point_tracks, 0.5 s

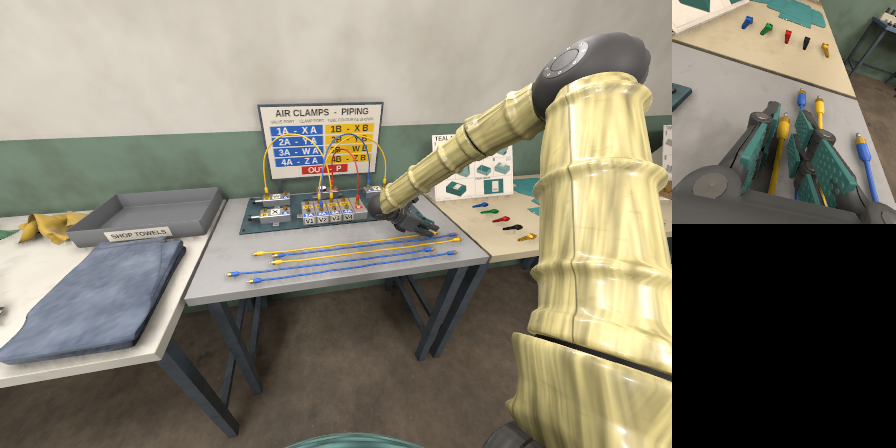R 342 16 824, 86 31 40, 18 55 -81, 21. Base. Head -18 34. Camera 510, 0 -82 -57
0: (404.0, 216.6, 0.776)
1: (425.2, 224.2, 0.841)
2: (430.9, 230.5, 0.808)
base: (0.000, 0.000, 0.000)
head: (-0.321, 0.601)

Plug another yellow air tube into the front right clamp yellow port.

0: (408.9, 216.8, 0.778)
1: (429.6, 224.3, 0.843)
2: (435.5, 230.6, 0.810)
